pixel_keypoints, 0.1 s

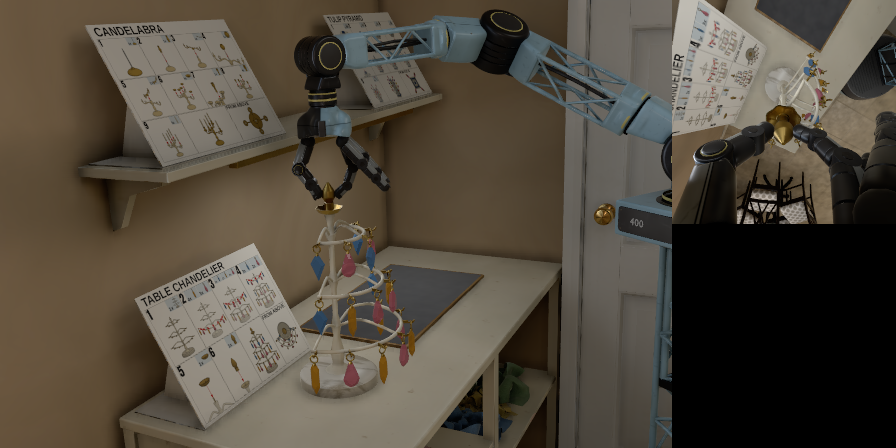R -16 -75 1630, 6 97 25, 100 -4 -7, 23, tips 0 -25 175, 30 119 162, 0 21 178, -30 119 162. Base. Camera 788, -5 -97 -26

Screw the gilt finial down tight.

R488363500486447501498447498t500507498i500492506m500489497r500491507 B500500500
